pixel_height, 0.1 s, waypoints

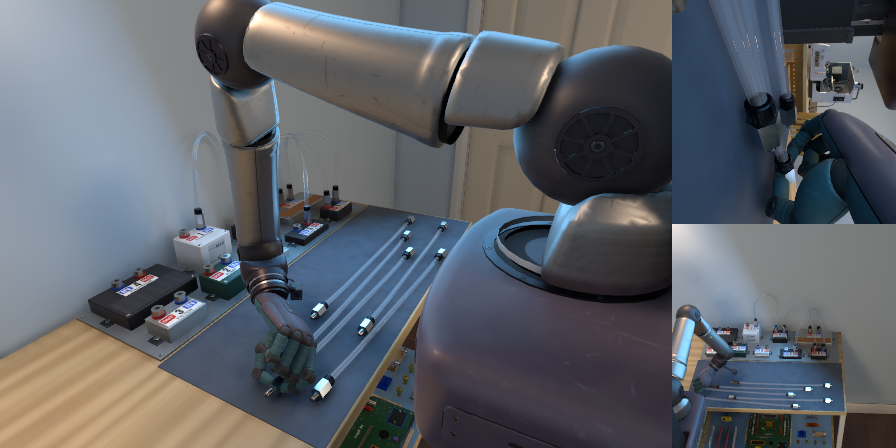R -100 444 423, -31 65 -69, 85 -14 -51, 5, tips 18 32 106, 18 61 108, 7 44 70, -10 40 61, -21 40 55. Base. Camera 451, -1 40 91, 100 3 0

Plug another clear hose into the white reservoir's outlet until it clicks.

R271378033500500500495t500511494i503487493m500500496r500500497l500500497 B500500500
